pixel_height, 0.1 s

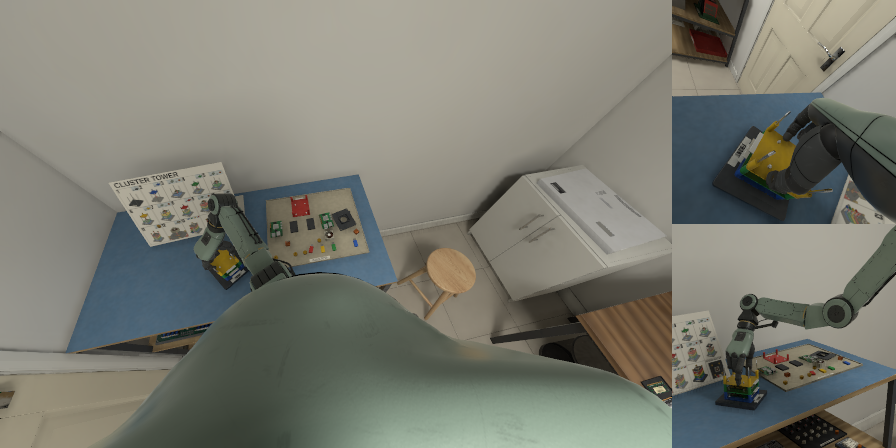R -446 818 344, -2 100 2, -68 0 -73, 40, tips 19 16 149, 19 97 150, 8 54 76, -14 51 68. Base. Camera 912, 0 85 53, 100 0 0

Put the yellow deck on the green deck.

R221259092500500500485t501500500i500499500m500498508r501498506 B500500500
